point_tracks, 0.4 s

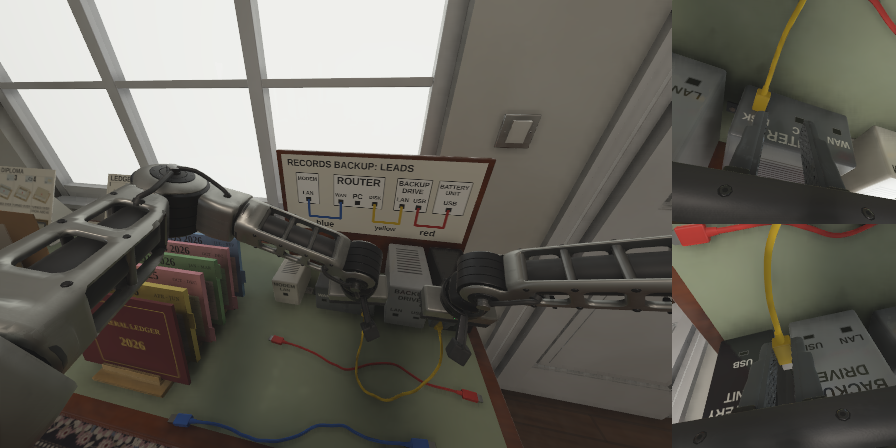R 217 206 472, 7 63 78, -98 -9 15, 15. L 45 187 524, 3 59 81, -100 -3 5, 31. Base. Camera 520, 0 -87 -50
0: (458.4, 300.2, 0.379)
1: (446.6, 321.9, 0.469)
2: (429.1, 319.4, 0.475)
10: (357.0, 283.9, 0.427)
11: (343.4, 302.2, 0.526)
12: (365.2, 303.2, 0.523)
base: (0.000, 0.000, 0.000)

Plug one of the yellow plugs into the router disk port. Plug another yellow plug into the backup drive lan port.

0: (422.9, 309.1, 0.403)
1: (414.7, 327.6, 0.494)
2: (405.3, 326.1, 0.497)
10: (337.0, 284.1, 0.407)
11: (321.2, 305.7, 0.499)
12: (343.4, 302.0, 0.508)
